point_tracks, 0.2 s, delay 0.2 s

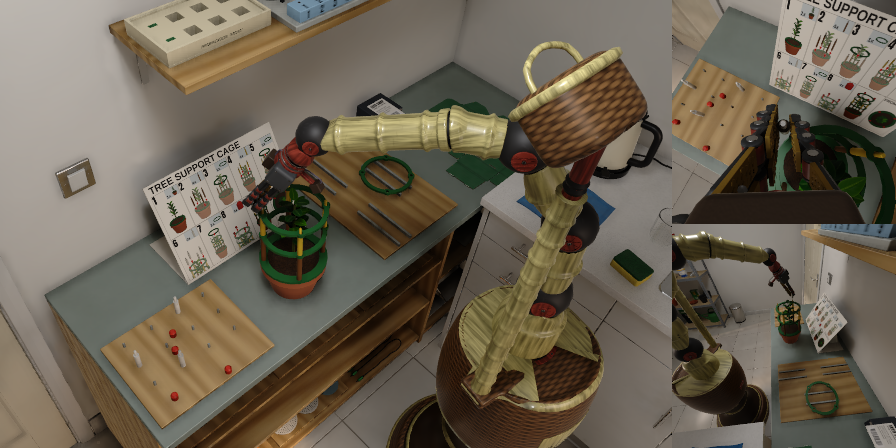R -191 -57 1515, -53 44 72, 30 -69 65, 12. Camera 1463, 6 -66 -75
0: (278.3, 173.6, 1.429)
1: (251.7, 203.6, 1.504)
2: (257.0, 194.4, 1.525)

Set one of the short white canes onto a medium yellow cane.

0: (284.9, 167.3, 1.432)
1: (259.2, 195.8, 1.512)
2: (262.4, 190.2, 1.525)
